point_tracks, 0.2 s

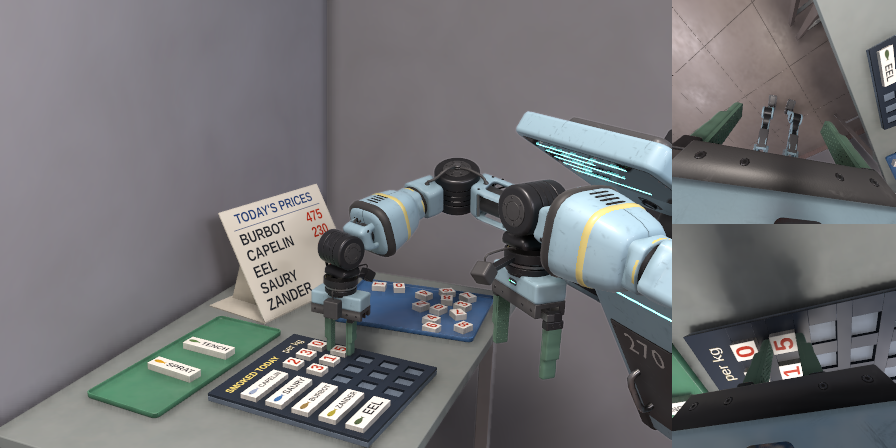R 9 249 1658, 0 96 29, 88 14 -45, 33. L 261 178 1140, 0 96 28, -34 -27 90, 110. Base. Camera 741, 0 -96 -28
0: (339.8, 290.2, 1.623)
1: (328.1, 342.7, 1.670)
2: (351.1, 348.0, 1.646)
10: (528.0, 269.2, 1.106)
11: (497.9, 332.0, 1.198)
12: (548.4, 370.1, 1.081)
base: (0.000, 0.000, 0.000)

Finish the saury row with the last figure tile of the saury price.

0: (339.7, 290.6, 1.623)
1: (324.8, 342.3, 1.673)
2: (354.4, 349.1, 1.642)
10: (527.8, 269.2, 1.106)
11: (497.7, 332.0, 1.199)
12: (548.2, 370.1, 1.081)
